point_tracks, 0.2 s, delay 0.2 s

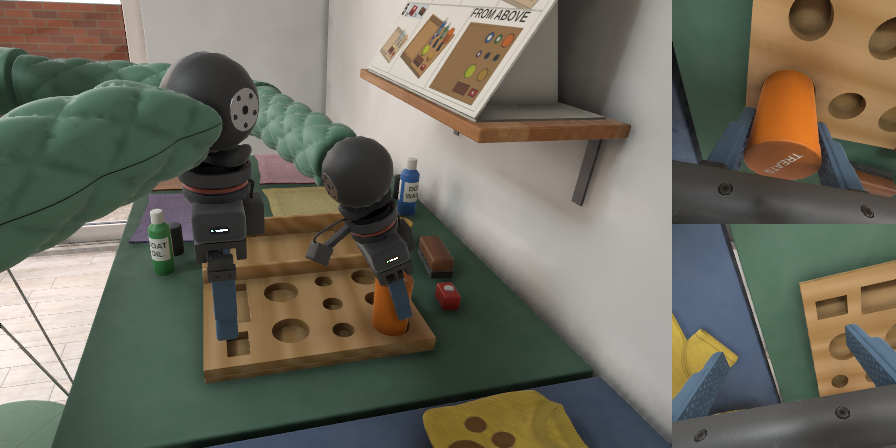R -124 77 514, -4 90 44, -25 -44 86, 110. L 87 107 675, 29 82 50, -25 -44 87, 53. Base. Camera 460, 4 -90 -44
0: (215.8, 191.9, 0.461)
1: (226.2, 329.7, 0.458)
2: (220.9, 262.5, 0.570)
10: (374.2, 229.4, 0.616)
11: (386.0, 282.7, 0.707)
12: (403.9, 311.6, 0.644)
base: (0.000, 0.000, 0.000)

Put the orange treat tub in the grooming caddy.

0: (215.7, 191.7, 0.461)
1: (226.2, 329.5, 0.458)
2: (220.9, 262.4, 0.570)
10: (374.1, 235.5, 0.620)
11: (386.8, 289.2, 0.708)
12: (402.6, 315.2, 0.651)
